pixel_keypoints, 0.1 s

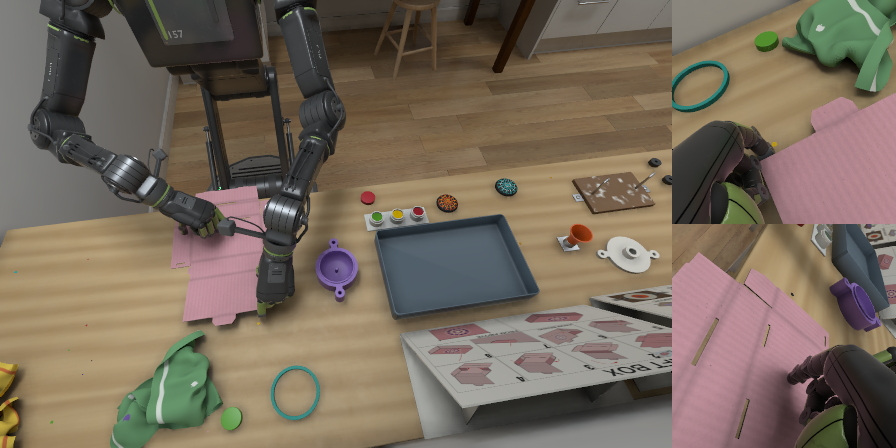R -316 20 845, 1 66 75, 100 2 -2, 70, tips 16 -12 122, 15 102 125, 6 44 74, -10 40 66, -21 39 60. L -169 152 762, -36 37 86, -10 -93 36, 43, tips 15 -7 119, 15 -87 120, 6 -44 74, -10 -40 66, -21 -39 59. Base. Camera 749, 0 -51 -86

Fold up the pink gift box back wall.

R358462511357512510387514511t502504501i502490502m500499500r500500501l500500501 L444573518425574507426611510t500500500i500501500m500500500r500500500l500500500 B500500500
